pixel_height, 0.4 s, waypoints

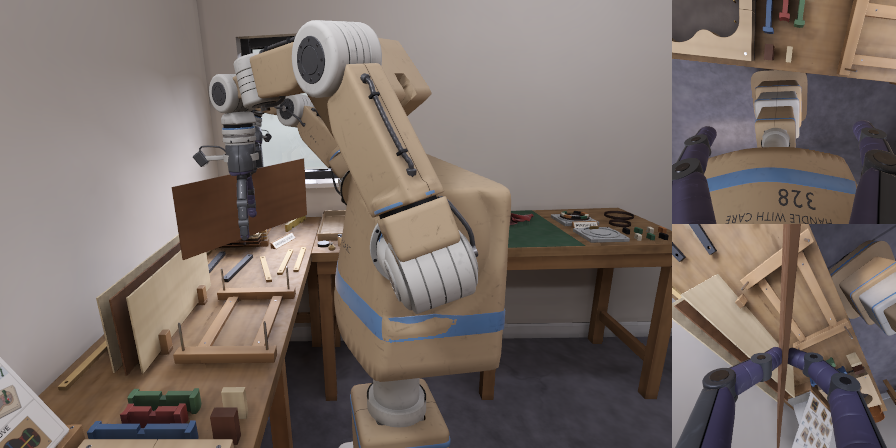R -297 223 1367, -16 97 -20, 79 0 -61, 0, tips 0 -7 145, 0 8 146. L -179 222 786, 0 100 0, -10 0 100, 126, tips 0 75 146, 0 -74 147. Base. Camera 688, -1 29 96, 100 5 0

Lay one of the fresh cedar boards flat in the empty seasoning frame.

R244195402515471538500t500524485i500464475 L248219466500500500500 B500500500
